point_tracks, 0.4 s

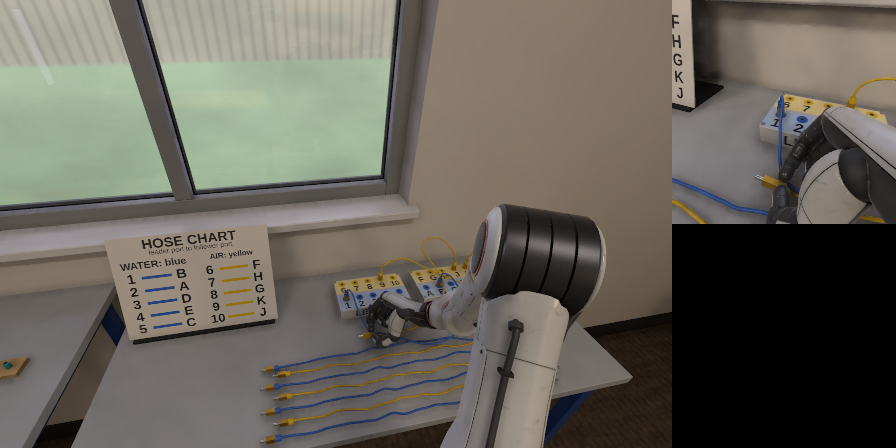R 102 317 881, -52 77 37, -22 -54 81, 0, tips 24 49 157, 27 76 156, 9 62 90, -14 58 81, -31 59 73. Base. Camera 774, 0 -83 -56
0: (395.1, 305.3, 0.836)
1: (371.4, 336.1, 0.872)
2: (369.3, 330.3, 0.889)
3: (0.024, 0.049, 0.157)
4: (0.027, 0.076, 0.156)
5: (0.009, 0.062, 0.090)
6: (-0.014, 0.058, 0.081)
7: (-0.031, 0.059, 0.073)
base: (0.000, 0.000, 0.000)

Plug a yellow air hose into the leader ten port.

0: (396.4, 297.3, 0.819)
1: (372.3, 329.1, 0.855)
2: (370.0, 323.3, 0.872)
3: (0.027, 0.074, 0.142)
4: (0.031, 0.054, 0.143)
5: (0.009, 0.064, 0.089)
6: (-0.014, 0.062, 0.079)
7: (-0.031, 0.059, 0.072)
